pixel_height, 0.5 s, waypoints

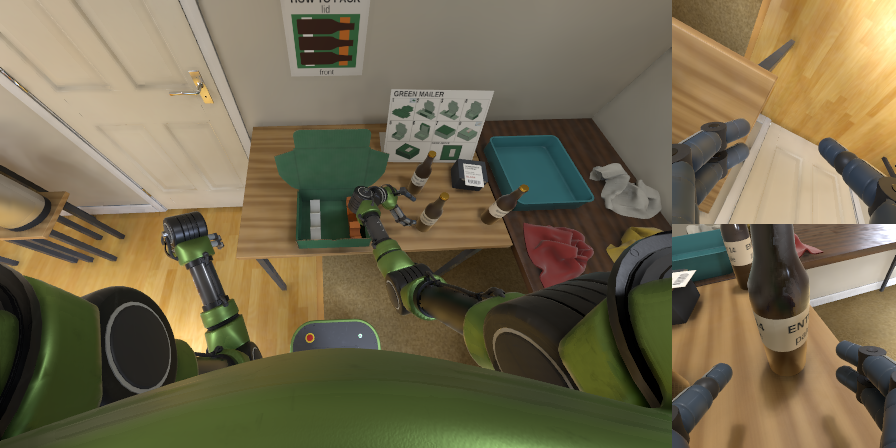R 300 813 468, 85 50 -18, -21 0 -98, 88, tips 0 -53 146, 12 52 147, -12 52 146. L -402 757 287, 2 96 29, -89 15 -42, 58, tips 0 38 146, 12 -37 147, -12 -37 147. Base. Camera 912, 2 89 45, 100 -2 0

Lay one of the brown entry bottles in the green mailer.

R428213099500500500501i500501500m500500500 L206248156500500500499t500501500i500500500m500500500 B500500500
